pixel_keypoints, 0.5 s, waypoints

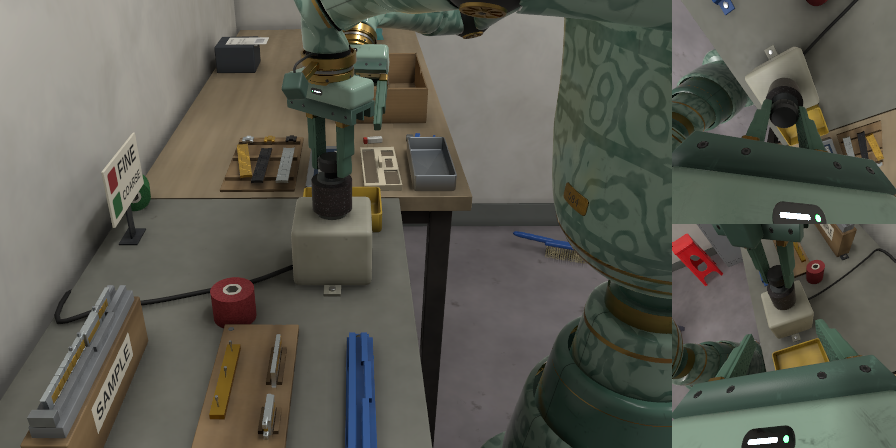R 15 -157 981, -10 93 -35, -99 -6 14, 84. L -6 -83 885, 2 87 50, -76 -31 57, 34. Base. Camera 528, -2 -87 -49

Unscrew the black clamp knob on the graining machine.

R516243500 L490276499489392512495421482 B500500500
